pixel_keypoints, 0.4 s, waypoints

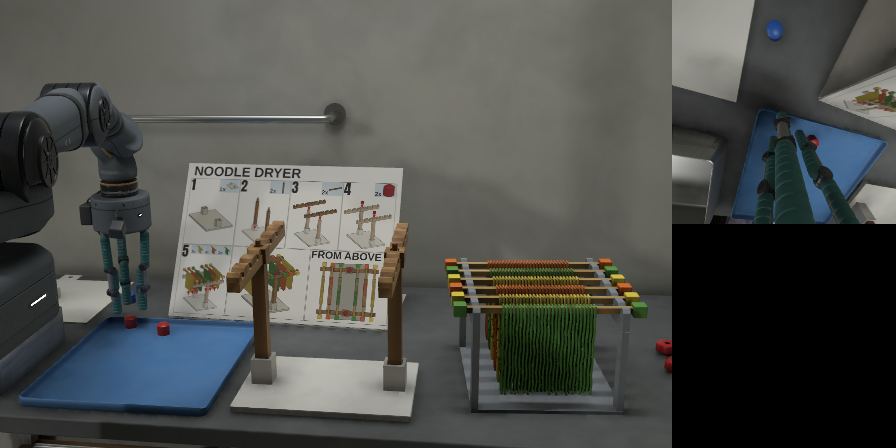R -372 139 1538, 1 96 26, 63 -21 75, 36. Base. Camera 581, -2 -97 -26

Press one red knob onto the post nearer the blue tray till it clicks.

R289533504
